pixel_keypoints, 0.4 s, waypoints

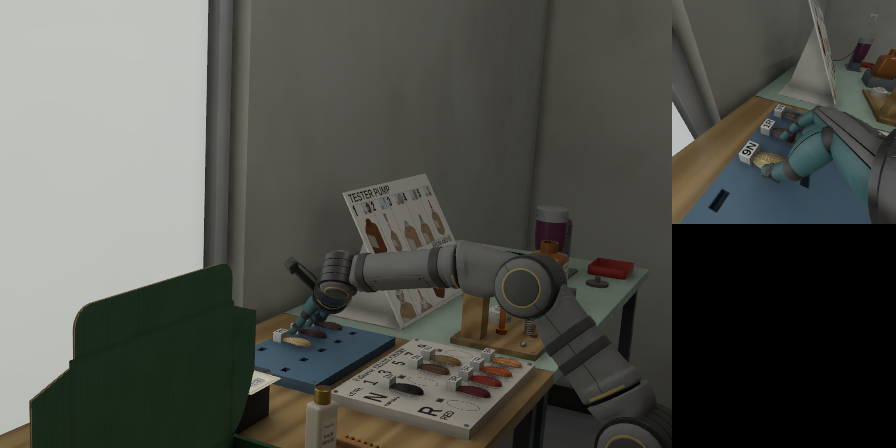R -59 184 1566, -59 68 45, 49 -15 86, 28, tips 13 11 105, 12 67 106, 6 37 62. Base. Camera 521, 5 -98 -19

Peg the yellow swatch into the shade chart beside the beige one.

R493584506448649508460640505t500500500i500500500m500500500 B500500500
